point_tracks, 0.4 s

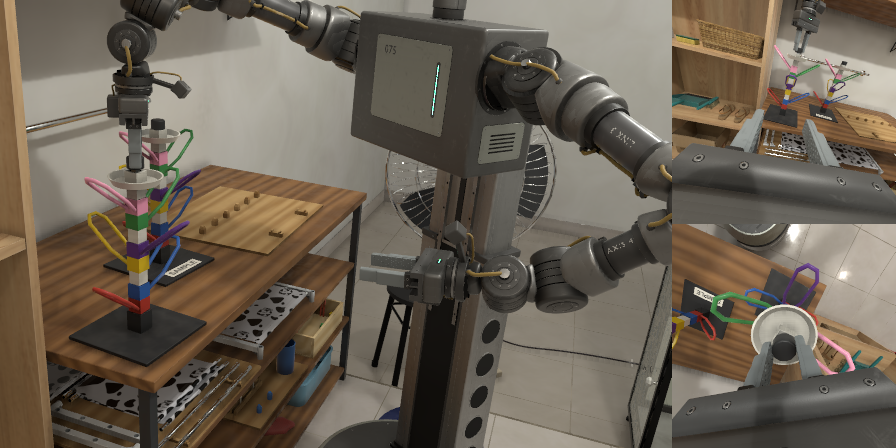R -365 -119 1214, -8 93 35, 24 36 -90, 31. L 60 69 1075, -94 -11 31, 33 -30 89, 54. Base. Camera 703, 8 -93 -35
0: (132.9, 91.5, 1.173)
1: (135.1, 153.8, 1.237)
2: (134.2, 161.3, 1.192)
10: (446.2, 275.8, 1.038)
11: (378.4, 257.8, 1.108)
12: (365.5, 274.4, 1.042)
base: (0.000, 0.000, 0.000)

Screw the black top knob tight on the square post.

0: (132.9, 91.6, 1.172)
1: (135.2, 153.2, 1.242)
2: (134.0, 162.3, 1.186)
10: (446.2, 275.9, 1.037)
11: (378.4, 257.9, 1.108)
12: (365.5, 274.5, 1.042)
